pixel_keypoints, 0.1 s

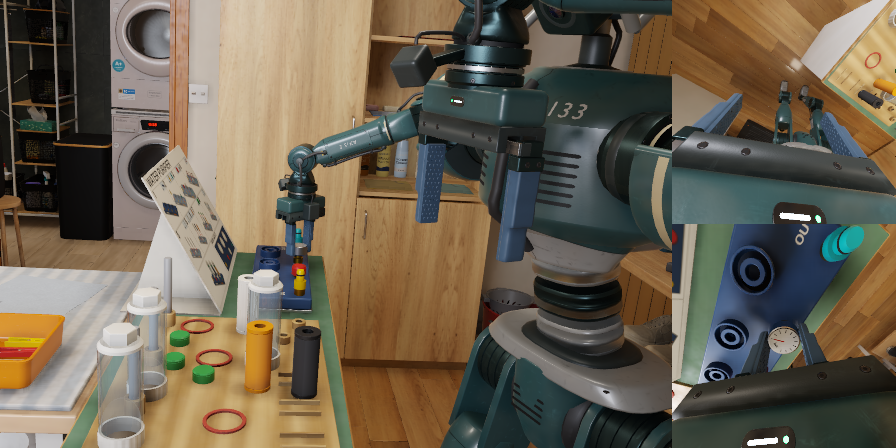R -86 56 1528, -7 96 26, 70 -14 70, 40. L 113 2 577, -7 96 25, -43 -26 87, 110. Base. Camera 515, 7 -96 -25

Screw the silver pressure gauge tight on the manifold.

R465459501453538502470531499 L645293500 B500500500
